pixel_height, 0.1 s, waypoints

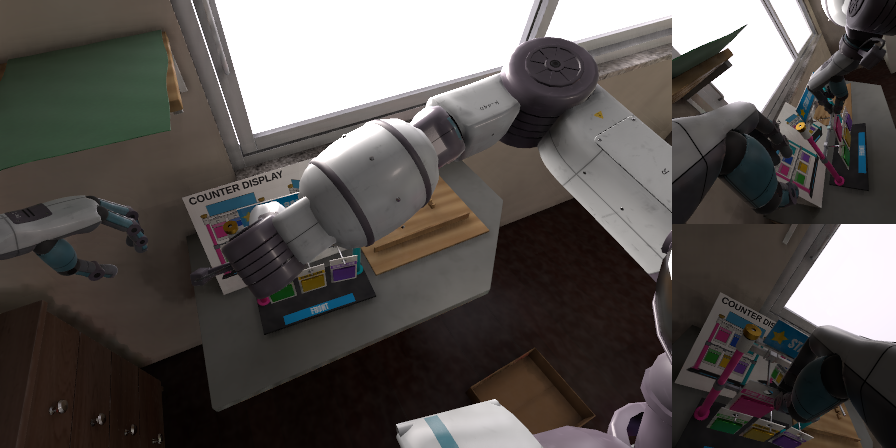R -147 553 397, -1 98 19, -13 -19 97, 0, tips 21 47 153, 25 64 155, 9 56 79. L -384 448 320, 12 98 17, -56 20 -80, 36, tips 22 -30 153, 34 -86 155, 9 -86 154. Base. Camera 865, -4 77 64, 100 5 0

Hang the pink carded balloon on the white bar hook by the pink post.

R276245309t503511496i500497498m500500500 L120254417500499500501t500500500i500500500m499500500 B500500501
